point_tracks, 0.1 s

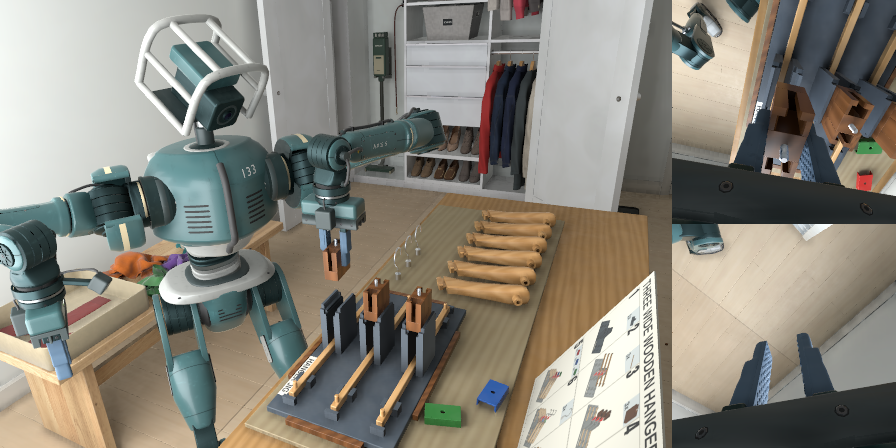R -431 222 826, 5 92 39, 46 32 -83, 26. L 1 64 1007, 6 92 40, 91 11 -41, 27. Base. Camera 678, -6 -92 -40
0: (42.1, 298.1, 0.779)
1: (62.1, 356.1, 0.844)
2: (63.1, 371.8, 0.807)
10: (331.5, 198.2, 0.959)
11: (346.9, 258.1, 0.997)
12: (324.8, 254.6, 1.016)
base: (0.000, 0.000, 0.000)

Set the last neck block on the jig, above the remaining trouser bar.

0: (42.7, 298.3, 0.779)
1: (62.6, 356.2, 0.845)
2: (63.6, 372.0, 0.807)
10: (331.7, 218.3, 0.975)
11: (339.6, 275.6, 1.018)
12: (330.6, 273.7, 1.027)
